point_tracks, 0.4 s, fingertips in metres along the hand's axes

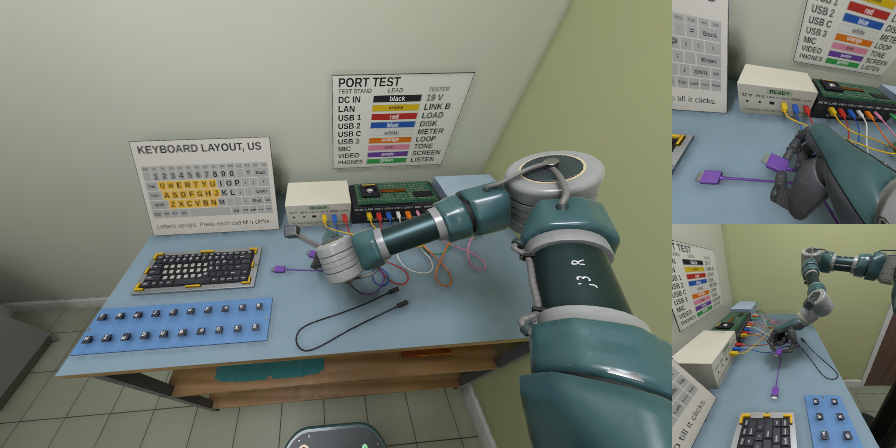R -49 92 617, -39 55 74, 32 -67 67, 7, tips 18 31 107, 18 61 108, 7 44 65, -9 41 58, -21 41 53. Base. Head -4 45. Camera 572, 0 -70 -71
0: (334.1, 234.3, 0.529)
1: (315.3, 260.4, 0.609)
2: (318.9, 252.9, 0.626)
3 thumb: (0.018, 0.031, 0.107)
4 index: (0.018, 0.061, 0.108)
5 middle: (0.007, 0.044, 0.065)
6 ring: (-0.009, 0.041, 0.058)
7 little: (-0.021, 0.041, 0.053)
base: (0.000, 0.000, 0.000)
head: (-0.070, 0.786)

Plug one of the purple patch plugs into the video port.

0: (375.3, 228.2, 0.541)
1: (353.5, 249.0, 0.634)
2: (357.5, 244.7, 0.645)
3 thumb: (0.020, 0.048, 0.097)
4 index: (0.022, 0.044, 0.098)
5 middle: (0.007, 0.045, 0.063)
6 ring: (-0.010, 0.043, 0.056)
7 little: (-0.021, 0.041, 0.051)
